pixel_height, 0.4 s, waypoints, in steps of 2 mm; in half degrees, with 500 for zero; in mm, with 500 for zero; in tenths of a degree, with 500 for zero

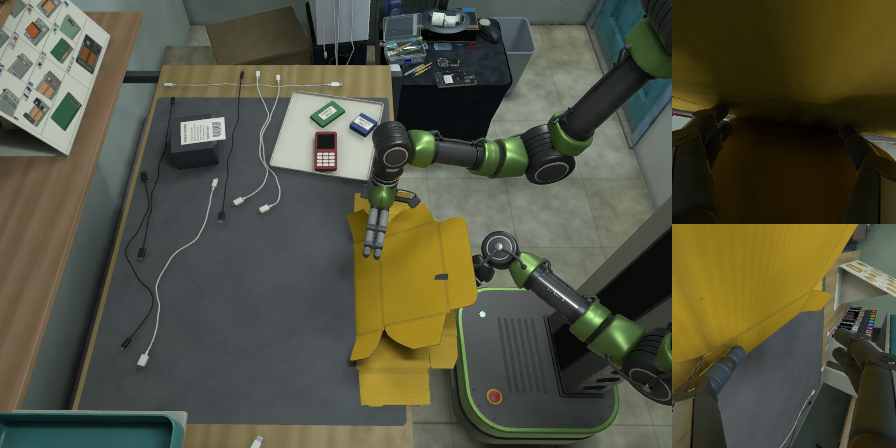R 72 1000 532, -17 62 -77, -7 -79 -61, 98, tips 0 -53 147, 12 62 147, -12 62 147. L 140 1071 465, -81 55 20, -20 7 -98, 121, tips 0 72 144, 12 -68 147, -12 -65 147. Base. Camera 1890, -1 86 51, 100 1 0

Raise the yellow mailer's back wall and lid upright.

R375250437498503494467t500516498i500481499m500481499 L400289402500501497485t500494502i500503501m500499500 B500500500
